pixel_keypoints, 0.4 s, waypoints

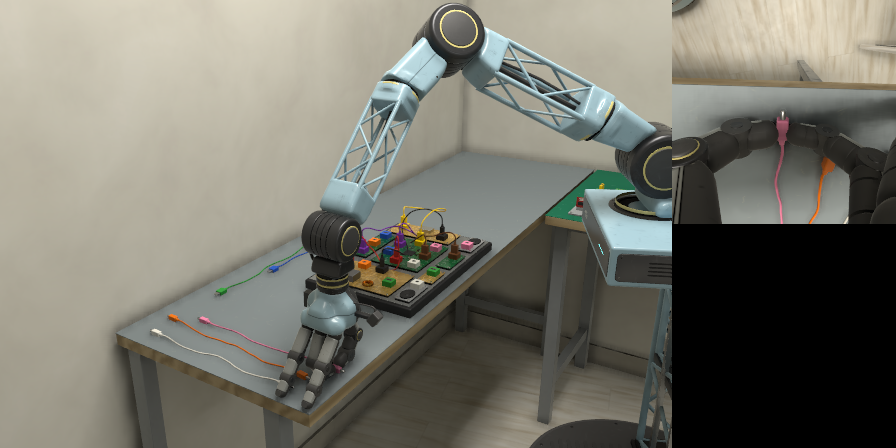R -3 280 1325, 2 93 36, -59 30 -75, 6, tips 0 -18 158, 30 120 161, 0 12 160, -30 120 161. Base. Camera 739, -3 -93 -36

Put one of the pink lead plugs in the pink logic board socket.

R497625499502704498495711501t500503499i500510490m500495497r500508493 B500500500
